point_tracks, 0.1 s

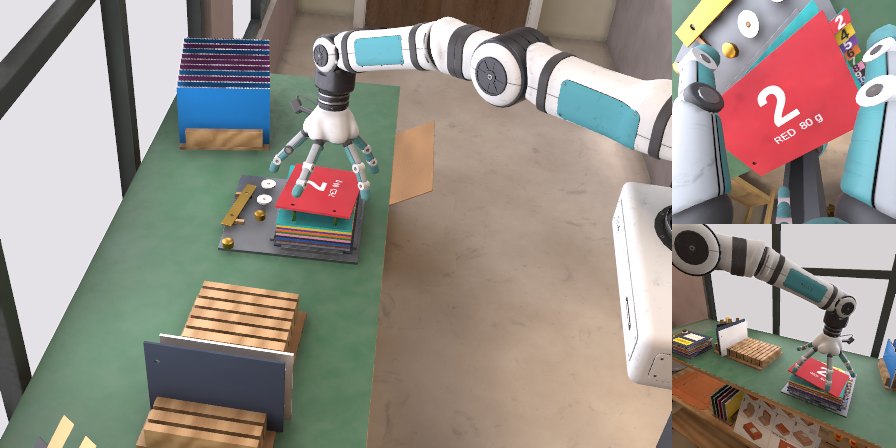R -17 -90 1699, -8 88 47, 98 15 -11, 158, tips 0 -105 138, 112 -37 129, 62 85 139, -62 85 138, -115 -37 127. Base. Camera 1076, 6 -79 -61
0: (330.6, 119.3, 1.642)
1: (281.5, 170.4, 1.709)
2: (371.1, 183.2, 1.689)
3: (0.000, -0.105, 0.138)
4: (0.112, -0.037, 0.129)
5: (0.062, 0.085, 0.139)
6: (-0.062, 0.085, 0.138)
7: (-0.115, -0.037, 0.127)
base: (0.000, 0.000, 0.000)

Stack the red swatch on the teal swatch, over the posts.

0: (330.3, 125.7, 1.649)
1: (281.3, 176.3, 1.716)
2: (370.6, 189.2, 1.696)
5: (0.062, 0.085, 0.138)
6: (-0.061, 0.085, 0.138)
7: (-0.119, -0.038, 0.121)
